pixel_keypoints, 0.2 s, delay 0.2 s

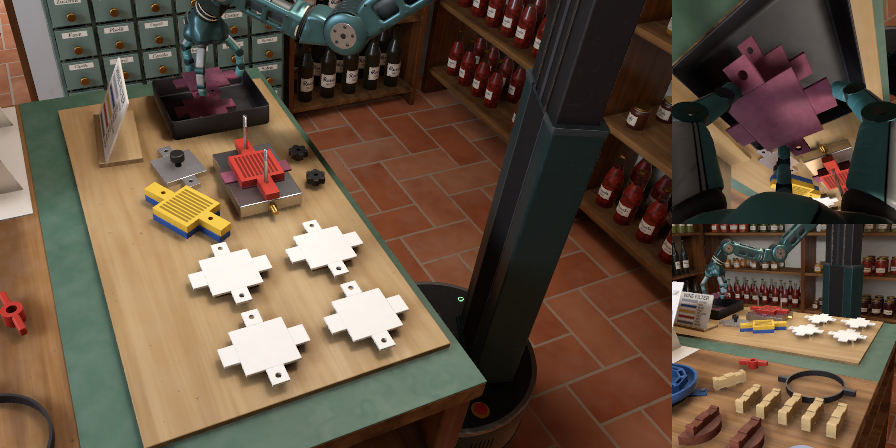R -288 -337 1502, -5 76 65, 81 41 -42, 109, tips 0 -62 154, 58 33 153, -51 30 153. Base. Camera 856, 6 -76 -65

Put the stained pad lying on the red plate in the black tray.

R368216521354277517390302523t500502500i485492501m510494500 B500500500
